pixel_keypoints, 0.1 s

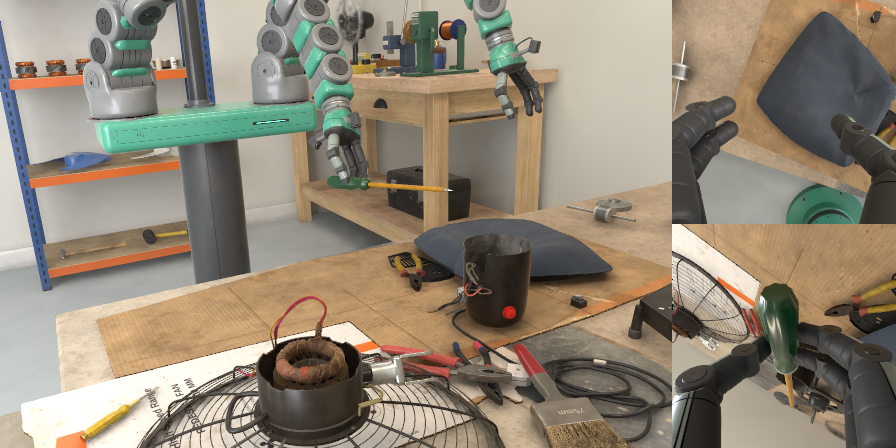R 28 -90 1161, 17 92 -36, 58 20 79, 17, tips 0 -18 145, 12 16 146, -12 15 145. L 412 -253 1296, 30 95 0, -73 24 -64, 79, tips 0 49 145, 12 -48 147, -12 -48 147. Camera 464, -5 -96 -29

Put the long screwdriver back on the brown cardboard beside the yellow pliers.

R510367518516443529523446517t500525488i500476488m500486494 L667252499671333498696324501t500500500i500500500m500500500
